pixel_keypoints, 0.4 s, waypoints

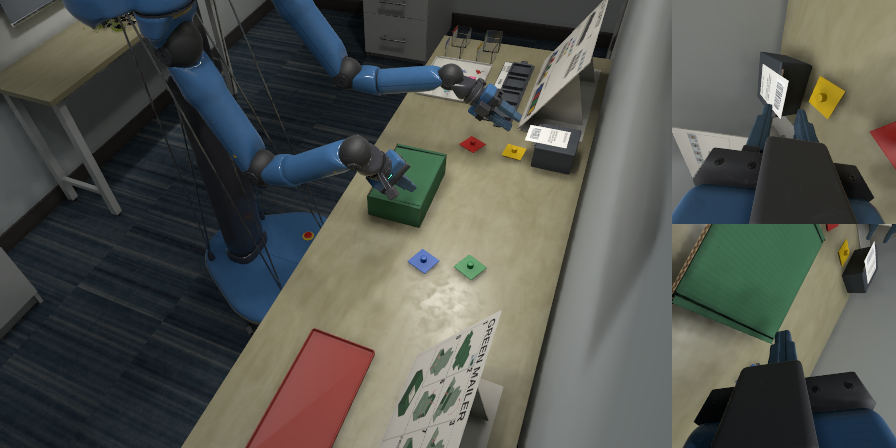R 188 -99 1392, 64 29 71, 64 -71 -29, 0. L 514 -299 1586, 82 56 7, -38 46 80, 34. Base. Camera 1923, -8 -68 -73

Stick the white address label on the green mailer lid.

R545417501568447501575436500 L652325505678369507692350502 B500500500
